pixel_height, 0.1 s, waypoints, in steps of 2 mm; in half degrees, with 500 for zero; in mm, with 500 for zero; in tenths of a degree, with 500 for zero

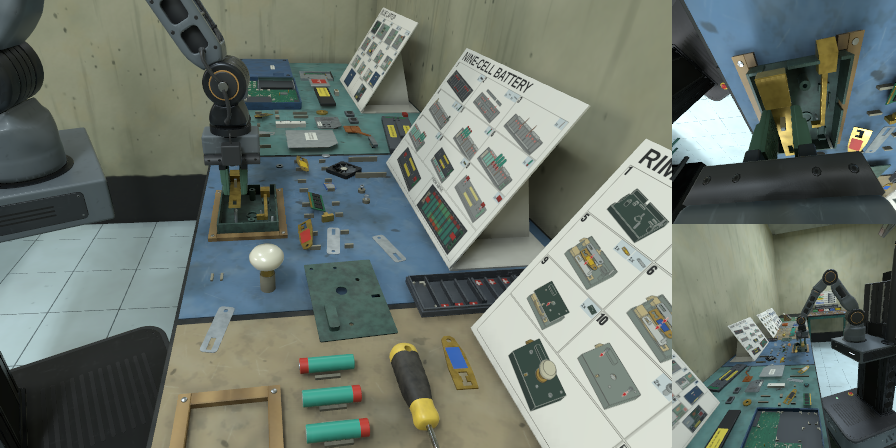R -170 371 750, 0 100 -1, 99 0 16, 19. Base. Camera 1225, 2 51 86, 100 -4 0

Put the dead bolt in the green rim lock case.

R235187424499500500481 B500500500
